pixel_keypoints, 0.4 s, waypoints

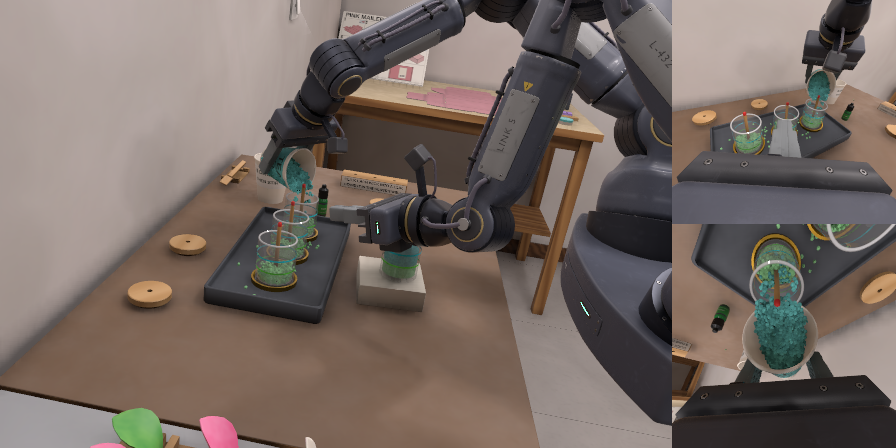R -99 -107 1090, -45 59 67, -74 17 -65, 54. L 5 -16 905, -78 -8 62, 61 -23 75, 0. Base. Camera 462, 12 -91 -39

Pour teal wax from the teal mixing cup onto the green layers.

R467335510457410504426415507 L571491502506480502497485502 B500500500
